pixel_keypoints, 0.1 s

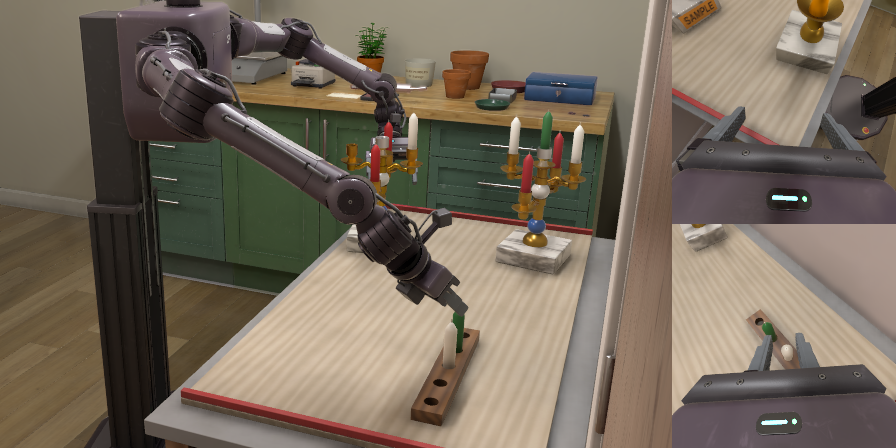R 194 133 1319, 58 54 61, 55 30 -78, 33. L 154 -120 2141, 2 92 -40, -100 1 -4, 110. Base. Camera 729, 1 -94 -34

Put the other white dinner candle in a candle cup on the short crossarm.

R576565499604610499624628498 L553375500531433500579433500 B500500500
